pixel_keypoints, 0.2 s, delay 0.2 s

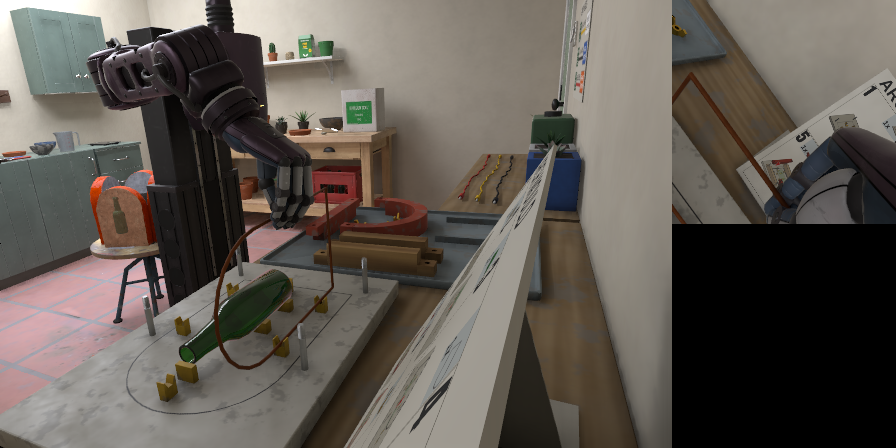R -59 -7 504, 2 98 20, 97 3 -23, 0, tips 11 38 103, 16 44 106, 3 43 104, -10 39 102, -23 41 92. Base. Camera 321, -6 -95 -29

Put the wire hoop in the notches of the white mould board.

R437334512434490510449491509t504514494i501489496m500498499r500501500l500499500 B500500500
